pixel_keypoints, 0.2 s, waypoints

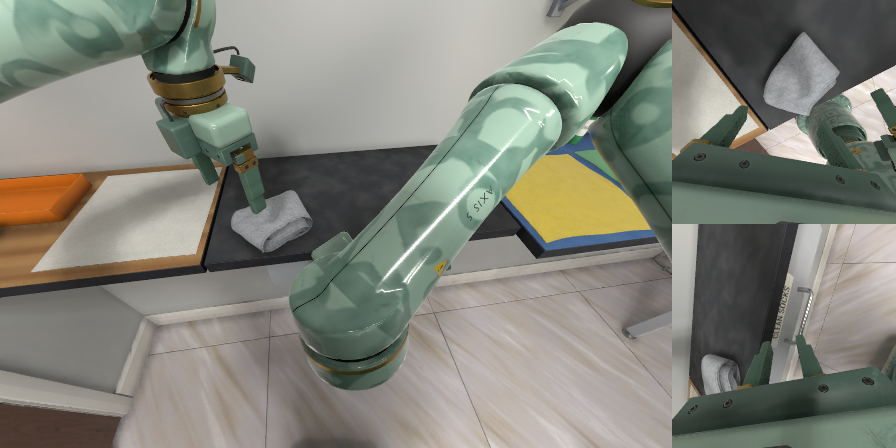R 33 70 379, 11 4 99, 55 83 -9, 33. L -152 -52 355, -1 67 74, 81 44 -39, 97. Base. Head -8 48. Camera 1186, 0 -67 -74

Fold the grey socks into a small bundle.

R518620633521559585531603594 L394324576442472540399416573 B500500500
